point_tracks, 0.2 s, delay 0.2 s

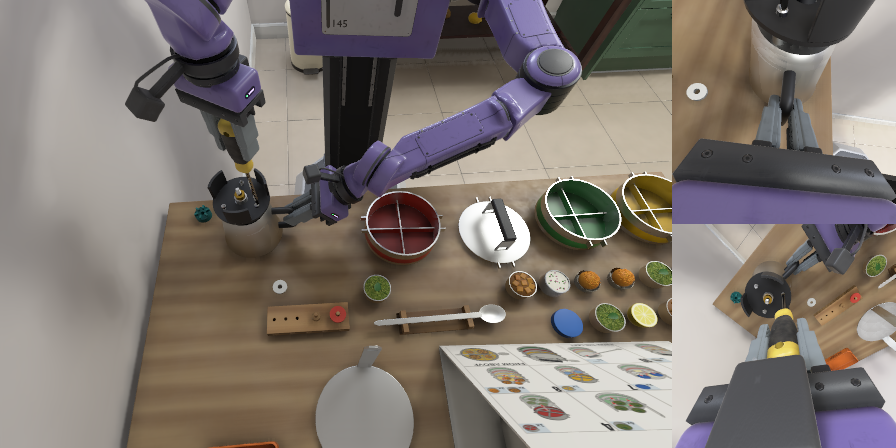R -140 -115 508, 0 50 87, 89 40 -23, 33. L -87 -19 716, -77 35 53, -6 -87 49, 14. Base. Camera 674, 1 -50 -87
0: (211.2, 68.9, 0.404)
1: (221.1, 135.9, 0.514)
2: (251.8, 148.9, 0.502)
10: (337.8, 189.3, 0.653)
11: (291.4, 206.4, 0.725)
12: (291.4, 220.7, 0.708)
base: (0.000, 0.000, 0.000)

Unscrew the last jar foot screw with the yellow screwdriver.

0: (209.4, 68.3, 0.403)
1: (236.1, 137.2, 0.512)
2: (233.3, 147.7, 0.502)
10: (338.0, 189.4, 0.653)
11: (291.5, 209.3, 0.721)
12: (291.4, 217.8, 0.712)
